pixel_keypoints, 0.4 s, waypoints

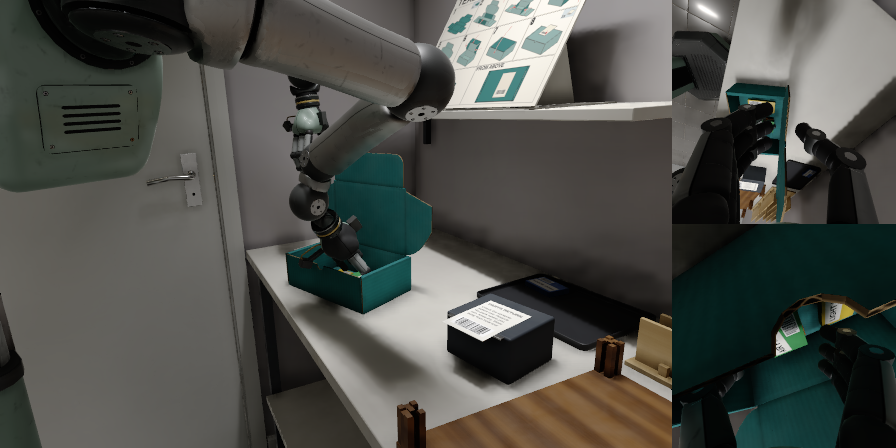R 56 104 993, 46 63 62, -45 -43 78, 80, tips 0 -49 145, 23 48 147, 0 48 147, -23 49 147. L -46 -141 1113, 15 97 17, 72 -22 66, 25, tips 0 23 145, 23 -21 147, 0 -20 146, -23 -21 147. Base. Camera 1186, -6 -96 -26

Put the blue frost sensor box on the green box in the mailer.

R498483480537554478512520485t500500500i500501500m500500500r500500500 L473343500488413502473417498t500500501i500500500m500500500r500500500 B500500500
